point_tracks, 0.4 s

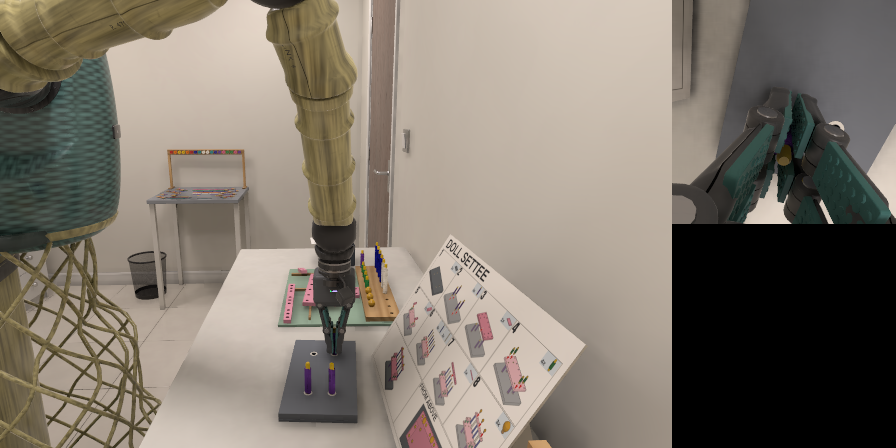R -3 234 883, 0 97 24, -100 -1 2, 4. Base. Camera 493, 0 -97 -25
0: (333.5, 283.3, 0.854)
1: (339.4, 338.8, 0.883)
2: (327.6, 338.7, 0.883)
base: (0.000, 0.000, 0.000)

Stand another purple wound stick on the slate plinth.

0: (333.6, 284.9, 0.854)
1: (343.4, 340.4, 0.883)
2: (323.8, 340.2, 0.884)
